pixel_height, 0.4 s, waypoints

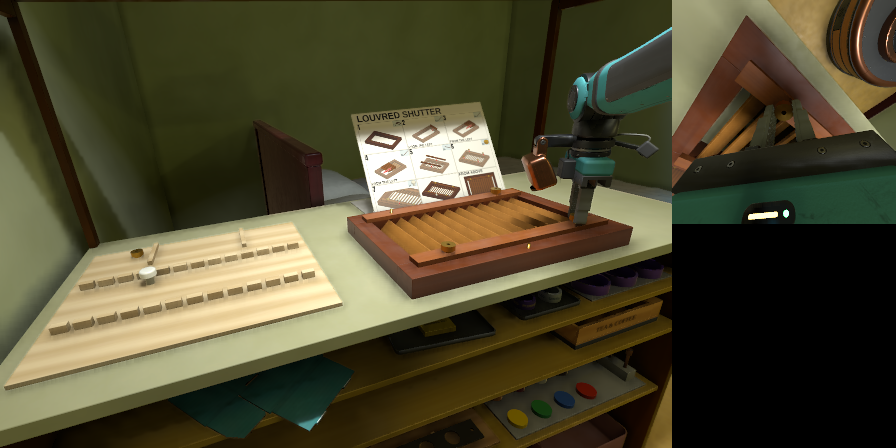R 470 277 670, 0 100 0, -26 0 -96, 24. Base. Camera 346, -2 37 93, 100 7 0

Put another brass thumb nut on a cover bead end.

R576214068500615500497 B500500500
